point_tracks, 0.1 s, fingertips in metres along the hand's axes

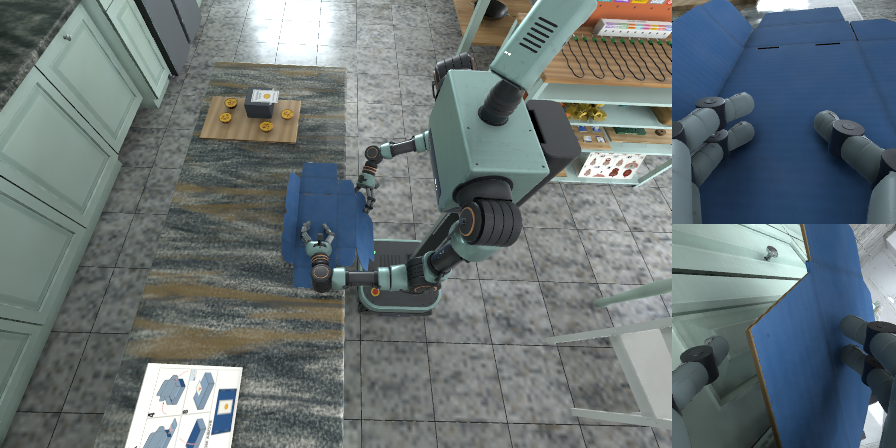R 97 -74 1305, -29 96 4, 67 24 -70, 80, tips 0 -49 146, 12 47 147, -12 49 147. L -74 11 1125, -12 -70 70, 98 3 20, 43, tips 0 31 145, 12 -29 146, -12 -30 146. Base. Camera 1910, 3 -45 -89
0: (365.4, 179.5, 1.300)
1: (349.1, 203.9, 1.340)
2: (365.8, 208.4, 1.270)
3 thumb: (0.000, -0.049, 0.146)
4 index: (0.012, 0.047, 0.147)
5 middle: (-0.012, 0.049, 0.147)
10: (317.9, 250.4, 1.041)
11: (323.5, 226.2, 1.132)
12: (306.9, 225.7, 1.119)
13 thumb: (0.000, 0.031, 0.145)
14 index: (0.012, -0.029, 0.146)
15 middle: (-0.012, -0.030, 0.146)
base: (0.000, 0.000, 0.000)

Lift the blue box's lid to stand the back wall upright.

0: (370.1, 178.9, 1.300)
1: (353.5, 204.0, 1.343)
2: (371.5, 206.8, 1.249)
3 thumb: (0.000, -0.056, 0.146)
4 index: (0.012, 0.055, 0.147)
5 middle: (-0.012, 0.065, 0.144)
10: (318.5, 251.7, 1.052)
11: (324.6, 228.2, 1.145)
12: (307.5, 227.8, 1.134)
13 thumb: (0.000, 0.034, 0.146)
15 middle: (-0.012, -0.027, 0.147)
